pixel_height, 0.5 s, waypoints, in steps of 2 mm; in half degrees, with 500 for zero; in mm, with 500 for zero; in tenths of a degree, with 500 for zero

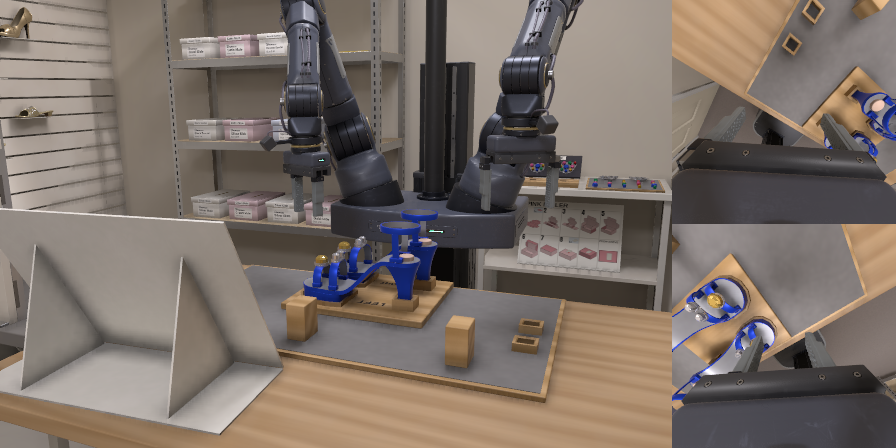R -64 244 1267, 1 100 0, -61 1 80, 60. L 327 205 1084, 0 100 0, -99 0 -11, 110. Base. Camera 1199, 0 22 98, 100 2 0

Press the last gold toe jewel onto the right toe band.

R264189496500446501550 L517201497500500500500 B500500500
